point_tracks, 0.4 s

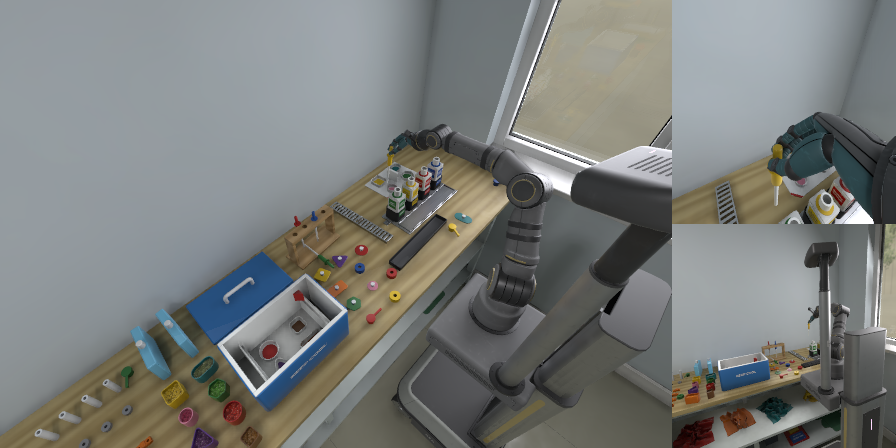R 204 -269 1211, -63 46 62, 11 -74 67, 7, tips 13 28 105, 20 47 105, 6 49 105. Base. Camera 1059, -6 -67 -74
0: (416.4, 128.7, 1.137)
1: (390.7, 151.9, 1.202)
2: (390.6, 147.5, 1.220)
3: (0.013, 0.028, 0.105)
4: (0.020, 0.047, 0.105)
5: (0.006, 0.049, 0.105)
base: (0.000, 0.000, 0.000)

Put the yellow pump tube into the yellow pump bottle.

0: (440.2, 122.9, 1.161)
1: (414.0, 145.1, 1.232)
2: (413.9, 142.0, 1.245)
3: (0.013, 0.033, 0.104)
4: (0.020, 0.046, 0.105)
5: (0.006, 0.047, 0.105)
